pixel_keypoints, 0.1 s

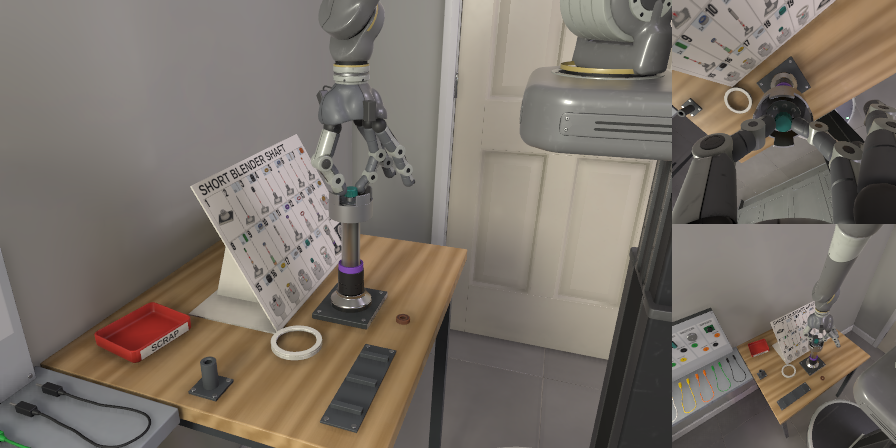R 27 -73 949, 1 93 38, 87 -19 45, 19, tips 0 -23 175, 30 104 172, 0 19 177, -30 103 172. Base. Camera 1326, -1 -93 -38

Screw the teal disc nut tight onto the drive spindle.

R514337499508439508520438491t500511496i500498501m500485494r500494503 B500500500
